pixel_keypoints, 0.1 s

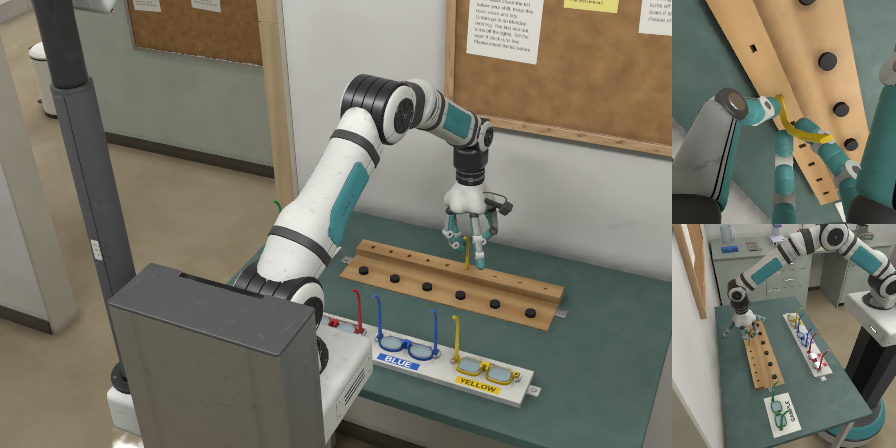R 284 43 1827, 4 90 44, -97 -7 24, 21, tips 0 -18 146, 113 -37 129, 11 15 146, -11 15 146, -113 -36 129. Base. Camera 1146, -5 -83 -55

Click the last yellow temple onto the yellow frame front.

R632453500638530501623528500t500504500i500500500m497496500r502497500l500500500
